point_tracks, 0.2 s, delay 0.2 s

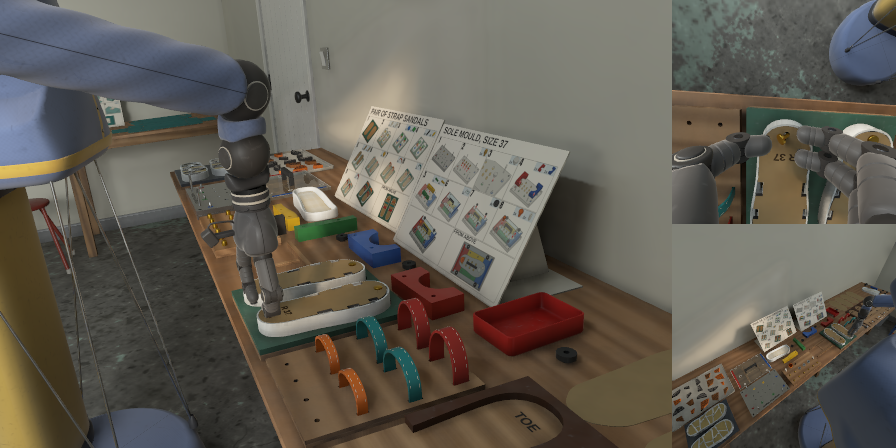R -119 137 976, 8 93 36, -35 -31 88, 27, tips 0 -25 159, 15 24 160, -15 24 160. Base. Camera 474, -9 -94 -32
0: (255.5, 238.6, 0.934)
1: (267.9, 310.2, 0.955)
2: (261.1, 298.2, 0.997)
3: (0.000, -0.025, 0.159)
4: (0.015, 0.024, 0.160)
5: (-0.015, 0.024, 0.160)
base: (0.000, 0.000, 0.000)

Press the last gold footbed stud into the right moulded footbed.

0: (257.9, 239.3, 0.928)
1: (264.4, 311.4, 0.952)
2: (266.2, 297.1, 0.996)
3: (0.000, -0.026, 0.159)
